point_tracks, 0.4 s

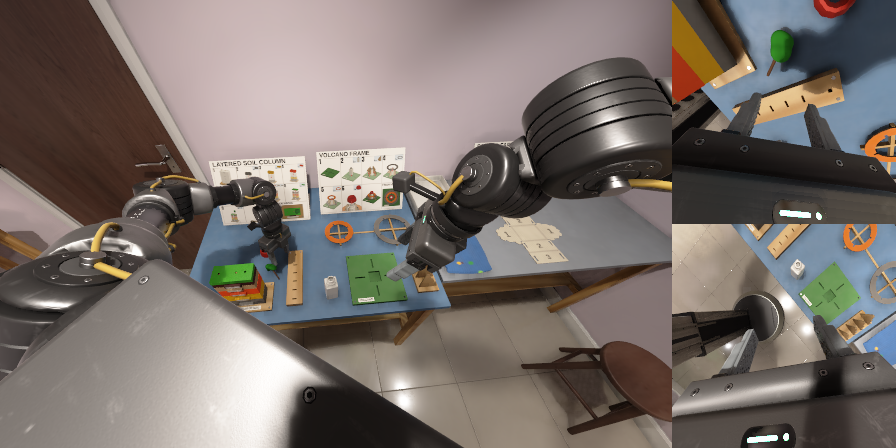R 120 60 419, -30 51 80, 39 -70 59, 74. L -211 122 853, 3 76 65, 53 -57 63, 58. Base. Head 28 50. Camera 841, 0 -64 -77
0: (443.8, 222.0, 0.322)
1: (393.2, 276.1, 0.391)
2: (404.5, 236.4, 0.447)
10: (272.7, 232.0, 0.774)
11: (286.4, 248.4, 0.877)
12: (272.2, 261.9, 0.828)
base: (0.000, 0.000, 0.000)
head: (0.487, 0.871)

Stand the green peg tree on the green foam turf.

0: (443.7, 221.8, 0.322)
1: (393.1, 276.0, 0.391)
2: (404.4, 236.3, 0.447)
10: (254.4, 231.8, 0.788)
11: (272.0, 246.1, 0.893)
12: (255.1, 258.3, 0.856)
